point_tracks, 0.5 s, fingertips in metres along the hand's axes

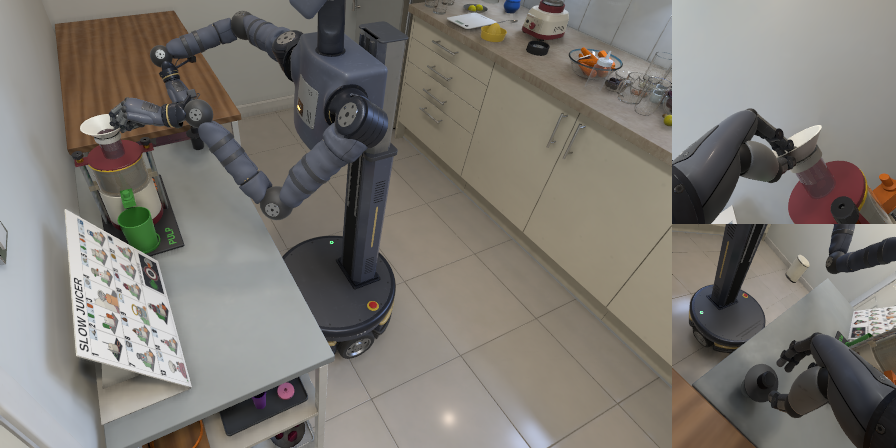R -537 -394 1598, -4 72 70, 66 54 -52, 36, tips 15 21 124, 24 73 126, 6 72 125, -10 40 66, -21 39 59. L -576 -260 1156, -79 46 42, 61 49 62, 0, tips 16 -37 124, 26 -48 125, 7 -52 124, -10 -43 56, -22 -42 51. Base. Camera 1718, 4 -72 -69
0: (182.9, 85.7, 1.515)
1: (185.9, 113.0, 1.613)
2: (193.3, 119.4, 1.584)
3 thumb: (0.015, 0.021, 0.124)
4 index: (0.024, 0.073, 0.126)
5 middle: (0.006, 0.072, 0.125)
6 ring: (-0.010, 0.040, 0.066)
7 little: (-0.021, 0.039, 0.059)
10: (146.2, 99.6, 1.106)
11: (122.6, 127.8, 1.162)
12: (115.7, 123.1, 1.150)
13 thumb: (0.016, -0.037, 0.124)
14 index: (0.026, -0.048, 0.125)
15 middle: (0.007, -0.052, 0.124)
16 ring: (-0.010, -0.043, 0.056)
17 little: (-0.022, -0.042, 0.051)
base: (0.000, 0.000, 0.000)

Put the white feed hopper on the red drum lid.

0: (186.0, 94.8, 1.536)
1: (188.8, 121.3, 1.634)
2: (196.2, 127.6, 1.605)
3 thumb: (0.015, 0.021, 0.125)
4 index: (0.024, 0.072, 0.125)
6 ring: (-0.010, 0.040, 0.065)
7 little: (-0.022, 0.040, 0.059)
10: (145.7, 100.1, 1.107)
11: (122.1, 128.2, 1.163)
12: (115.1, 123.5, 1.150)
13 thumb: (0.017, -0.035, 0.124)
14 index: (0.026, -0.050, 0.125)
15 middle: (0.007, -0.054, 0.124)
17 little: (-0.021, -0.042, 0.051)
